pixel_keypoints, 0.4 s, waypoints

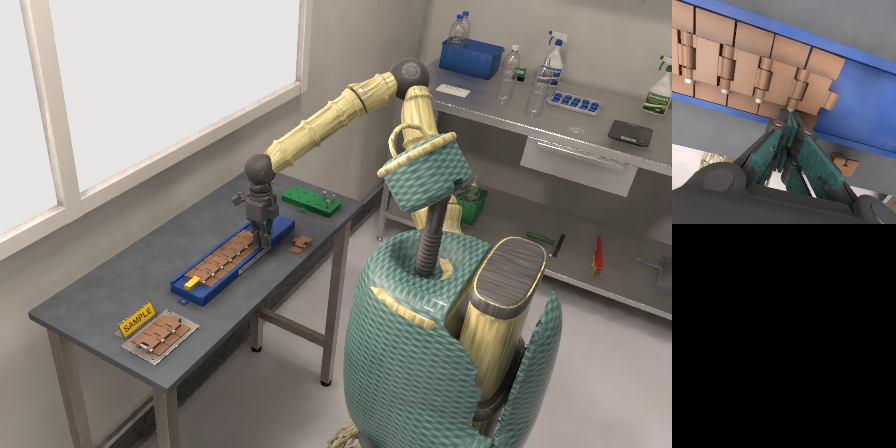R -212 49 1796, -4 85 53, 48 -45 75, 0. Base. Camera 1100, 9 -83 -55

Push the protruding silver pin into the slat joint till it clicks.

R429470497426527496432521499 B500500500
